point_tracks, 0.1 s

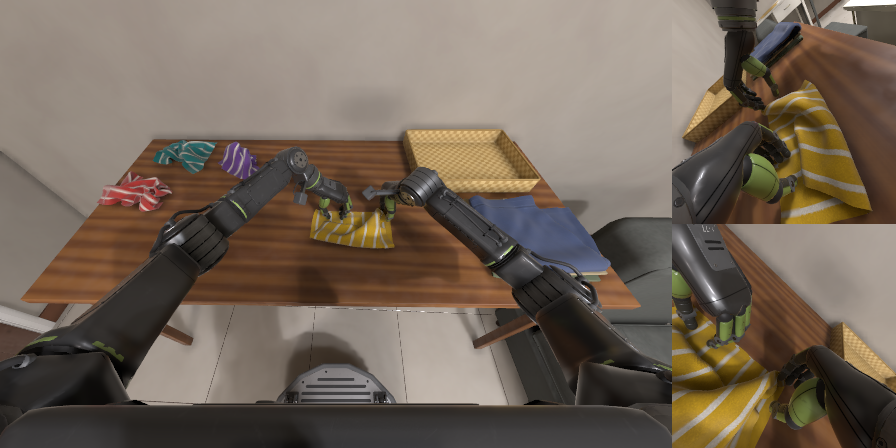R 150 -37 720, 0 62 79, -10 -78 61, 31, tips 15 24 124, 21 69 125, 4 70 125, -12 70 122, -28 72 109. L -3 -27 743, 0 62 79, -100 7 -5, 26, tips 15 -26 125, 21 -67 125, 4 -67 125, -12 -68 121, -28 -70 109. Base. Head 0 52. Camera 1351, 0 -61 -79
0: (392.9, 179.9, 0.625)
1: (387.3, 217.0, 0.704)
2: (383.5, 204.3, 0.735)
3: (0.015, 0.024, 0.124)
4: (0.021, 0.069, 0.125)
5: (0.004, 0.070, 0.125)
6: (-0.012, 0.070, 0.122)
7: (-0.028, 0.072, 0.109)
10: (333.7, 185.5, 0.649)
11: (326.7, 214.9, 0.742)
12: (341.4, 213.8, 0.744)
13: (0.015, -0.026, 0.125)
14: (0.021, -0.067, 0.125)
15: (0.004, -0.067, 0.125)
16: (-0.012, -0.068, 0.121)
17: (-0.028, -0.070, 0.109)
base: (0.000, 0.000, 0.000)
head: (0.000, 0.906)

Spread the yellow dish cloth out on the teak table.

0: (392.9, 179.9, 0.625)
1: (387.3, 217.0, 0.704)
2: (383.4, 204.2, 0.735)
6: (-0.013, 0.069, 0.122)
10: (333.6, 186.8, 0.653)
11: (326.6, 215.8, 0.747)
12: (341.2, 214.9, 0.749)
13: (0.015, -0.026, 0.124)
15: (0.004, -0.067, 0.126)
head: (0.002, 0.905)
